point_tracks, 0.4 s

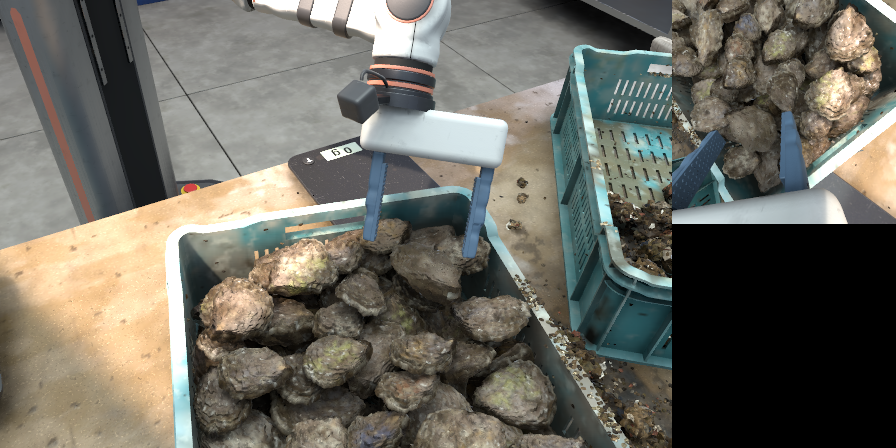R 40 4 565, -15 98 14, -98 -17 14, 82. Camera 540, 2 -73 -68
0: (396.5, 102.2, 0.549)
1: (429.5, 236.5, 0.558)
2: (324.9, 218.8, 0.573)

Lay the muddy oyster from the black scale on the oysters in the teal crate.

0: (408.5, 22.6, 0.530)
1: (442.0, 163.1, 0.539)
2: (333.5, 146.3, 0.554)
